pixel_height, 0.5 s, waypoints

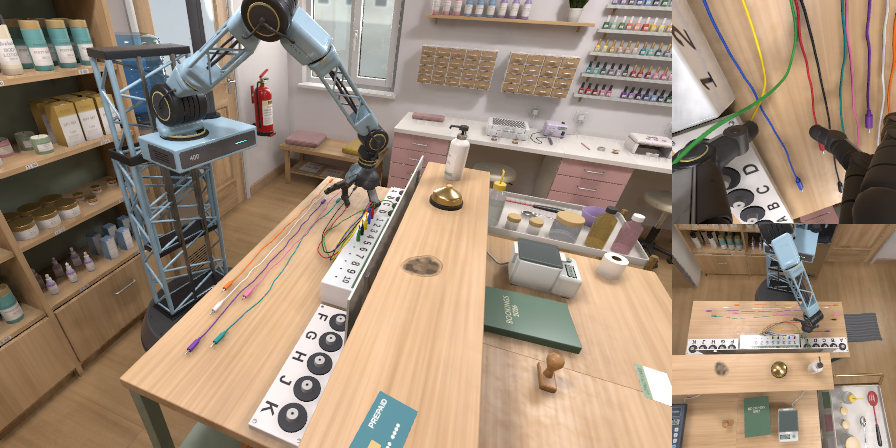R 104 629 1147, -11 99 10, -74 -14 65, 69, tips 0 -47 174, 30 125 157, 0 45 176, -30 124 157. Camera 682, 2 52 85, 100 -4 0

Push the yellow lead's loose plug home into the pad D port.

R355209038t500500500i500500500m500500500r500500500
